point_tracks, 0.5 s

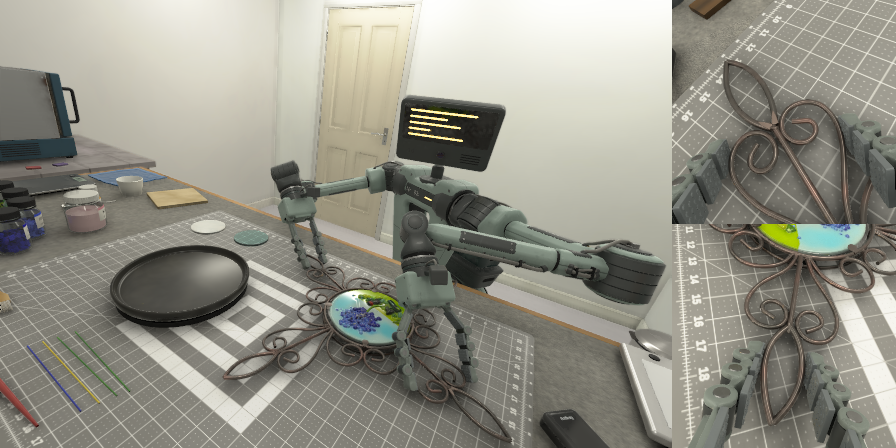R -56 85 759, 32 91 -25, -83 15 -54, 35. L 161 236 474, 8 93 -36, -97 -1 -24, 90. Camera 403, 11 -92 -39
0: (298.0, 213.6, 0.789)
1: (321.9, 255.3, 0.774)
2: (302.4, 259.9, 0.744)
10: (424.9, 297.3, 0.517)
11: (406.8, 380.5, 0.460)
12: (470.1, 372.6, 0.487)

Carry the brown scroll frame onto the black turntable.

0: (298.0, 207.0, 0.782)
1: (316.0, 250.3, 0.758)
2: (308.9, 251.9, 0.747)
10: (426.6, 288.4, 0.510)
11: (411.5, 371.3, 0.455)
12: (469.8, 364.5, 0.479)
